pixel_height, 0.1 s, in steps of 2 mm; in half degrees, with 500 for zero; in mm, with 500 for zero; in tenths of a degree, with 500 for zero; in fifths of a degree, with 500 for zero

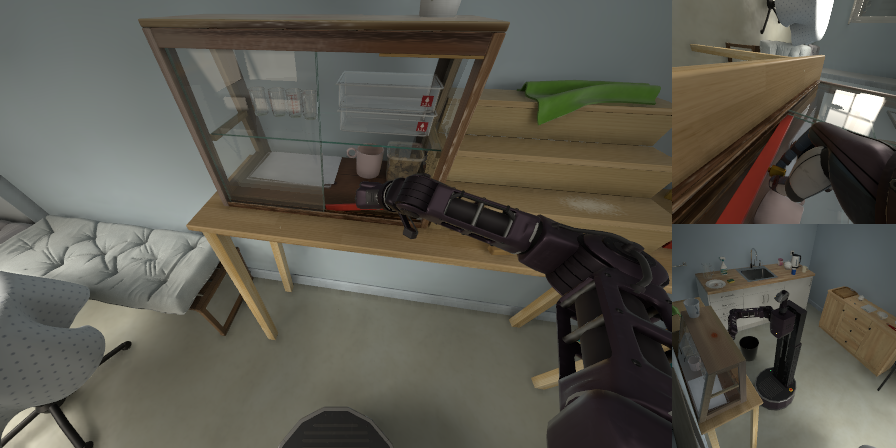R 94 378 470, 23 56 79, -97 17 17, 3, tips 12 27 104, 13 49 106, 5 37 56, -8 35 50, -18 34 45. Base. Head 0 45. Camera 1450, 0 71 71, 100 0 0

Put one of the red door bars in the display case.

R371201532501500506497t500508498i501492498m500500500r500500500l500500500 B500500500
